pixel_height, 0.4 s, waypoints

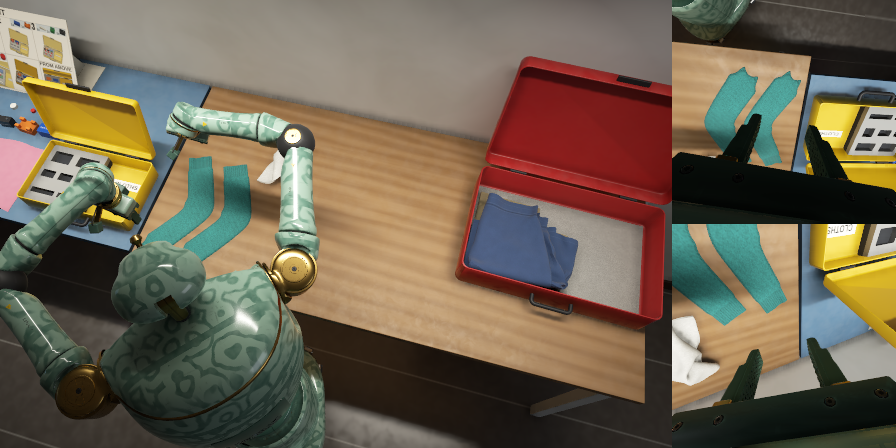R -443 1191 873, -24 88 40, -94 -31 12, 55. L -582 1185 614, -6 99 11, -92 -9 39, 55. Base. Camera 1457, -2 90 44, 100 2 0

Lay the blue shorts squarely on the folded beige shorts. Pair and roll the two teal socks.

R199155166500500500500 L139230172500500500500 B500500500
